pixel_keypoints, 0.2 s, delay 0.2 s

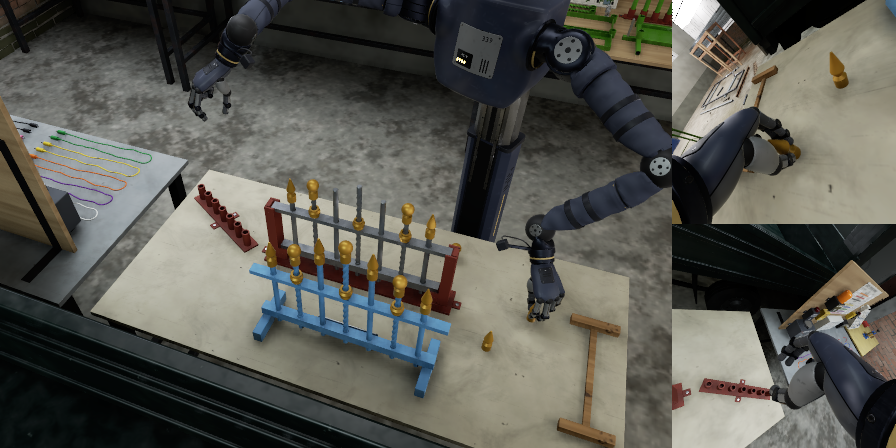R -313 -288 1454, 1 70 71, -93 28 -26, 40, tips 15 19 124, 24 74 125, 6 74 125, -10 41 66, -22 40 59. L 516 227 1479, 2 74 67, -11 -66 74, 12, tips 15 -33 125, 24 -59 126, 6 -62 126, -10 -40 66, -21 -39 59. Base. Camera 1252, -1 -70 -71

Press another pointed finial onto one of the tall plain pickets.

R370270500387329499368336501t500500500i500500500m500500500r500500500l500500500 L705581500694624497696632504t501488496i499503499m500505498r500500497l500500497 B500500500
